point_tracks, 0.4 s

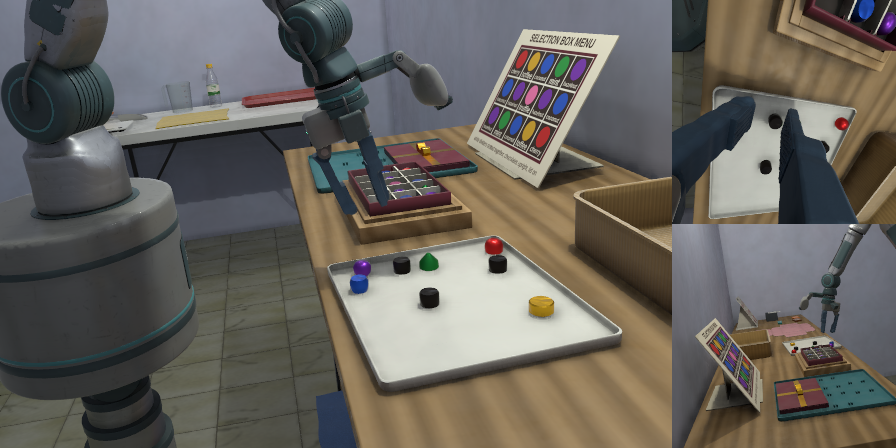R 59 -39 895, 34 87 35, 93 -37 0, 32. Base. Camera 376, -11 -94 -33
0: (347.8, 118.8, 0.853)
1: (358.9, 202.6, 0.895)
2: (392.3, 189.4, 0.895)
base: (0.000, 0.000, 0.000)

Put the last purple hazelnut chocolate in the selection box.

0: (340.5, 163.2, 0.837)
1: (351.7, 246.8, 0.878)
2: (385.8, 233.5, 0.878)
